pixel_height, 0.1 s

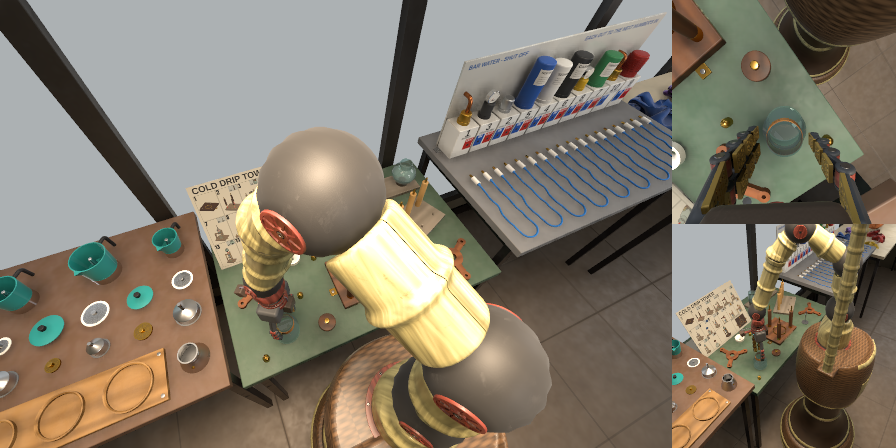R -145 861 275, 1 100 0, -19 0 -98, 70. Base. Head -23 55. Camera 961, 0 82 57, 100 0 0

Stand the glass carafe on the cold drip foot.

R283321085500500500500 B500500500
